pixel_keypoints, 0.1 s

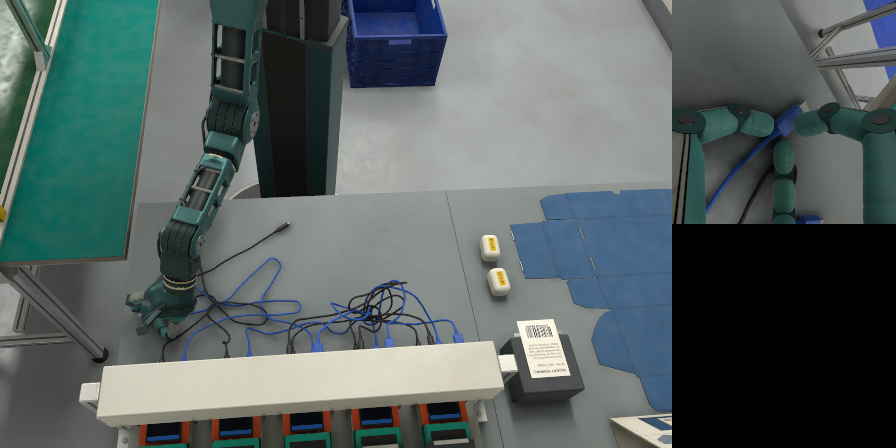R -380 189 1134, -56 42 71, -39 -89 22, 20, tips 0 -19 136, 16 9 136, -16 9 136. Base. Camera 1086, 4 -52 -85

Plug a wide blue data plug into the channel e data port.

R338606503321646504316623502t500503500i498499500m501499501 B500500500
